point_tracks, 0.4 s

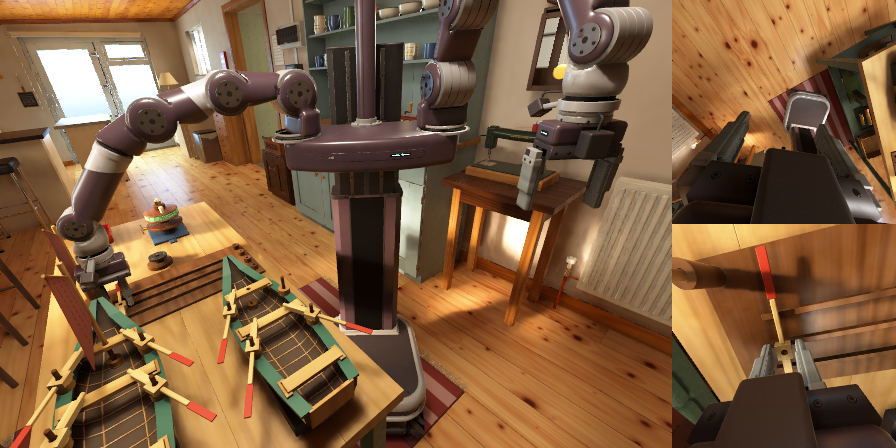R -537 195 750, 6 89 46, 80 -32 51, 32. L 360 -40 489, 6 89 46, -100 3 7, 94. Base. Camera 519, -6 -89 -46
0: (98.5, 261.8, 0.694)
1: (106.3, 306.6, 0.736)
2: (130.8, 297.0, 0.763)
10: (580.8, 121.4, 0.434)
11: (520.9, 199.9, 0.493)
12: (594.6, 197.3, 0.485)
base: (0.000, 0.000, 0.000)

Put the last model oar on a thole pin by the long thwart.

0: (99.0, 262.1, 0.696)
1: (110.7, 305.3, 0.742)
2: (127.2, 298.8, 0.760)
10: (580.9, 121.4, 0.434)
11: (521.0, 199.8, 0.493)
12: (594.6, 197.3, 0.485)
